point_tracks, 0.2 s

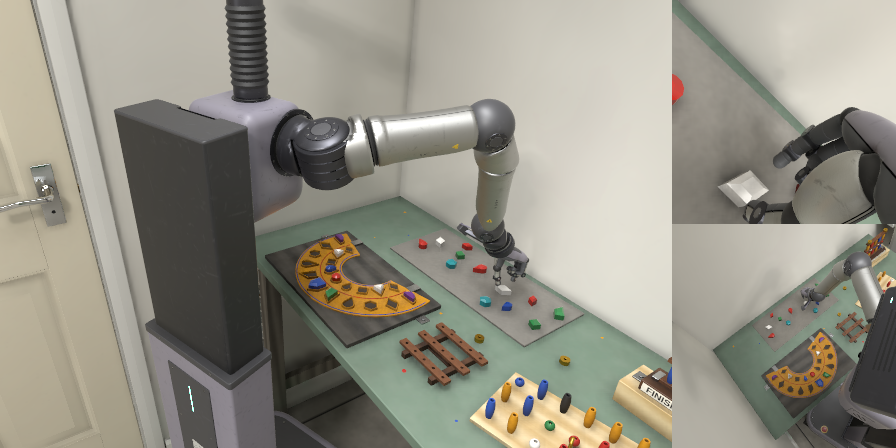R 411 134 1251, -1 87 49, 92 -18 34, 19, tips 13 17 104, 13 62 106, 6 36 62, -8 34 55. Base. Camera 1527, 1 -87 -49
0: (514.1, 235.7, 1.192)
1: (498.5, 280.2, 1.244)
2: (511.6, 276.7, 1.257)
3: (0.013, 0.017, 0.104)
4: (0.013, 0.062, 0.106)
5: (0.006, 0.036, 0.062)
6: (-0.008, 0.034, 0.055)
base: (0.000, 0.000, 0.000)

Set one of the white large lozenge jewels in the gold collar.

0: (512.8, 239.3, 1.197)
1: (497.3, 283.5, 1.249)
2: (510.5, 279.9, 1.263)
6: (-0.008, 0.033, 0.054)
